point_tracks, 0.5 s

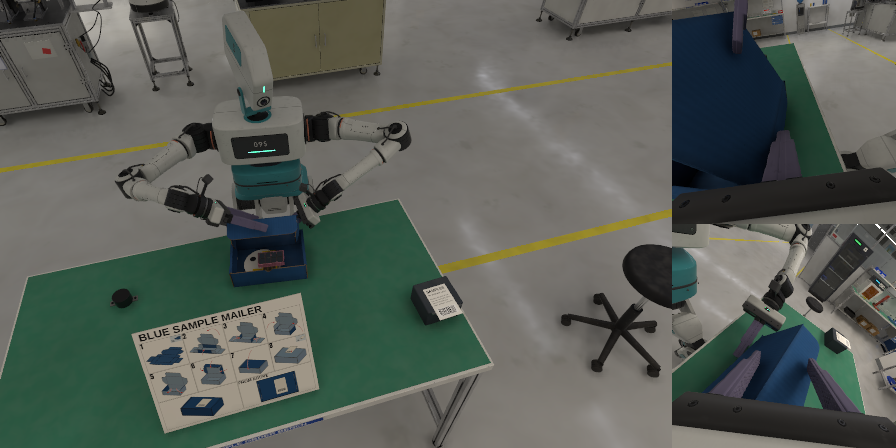R -247 -3 1350, 81 26 52, 45 29 -84, 85. L -213 34 1533, -77 59 23, -32 -68 66, 0. Base. Camera 1182, -1 -69 -72
0: (222.0, 211.9, 1.287)
1: (252.9, 217.5, 1.395)
2: (262.8, 227.0, 1.306)
10: (301.4, 212.8, 1.505)
11: (275.8, 230.5, 1.539)
12: (277.0, 234.4, 1.526)
base: (0.000, 0.000, 0.000)

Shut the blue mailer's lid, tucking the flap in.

0: (227.0, 229.0, 1.301)
1: (259.3, 229.4, 1.404)
2: (265.1, 248.5, 1.323)
10: (301.4, 212.9, 1.505)
11: (275.8, 230.6, 1.539)
12: (277.1, 234.5, 1.526)
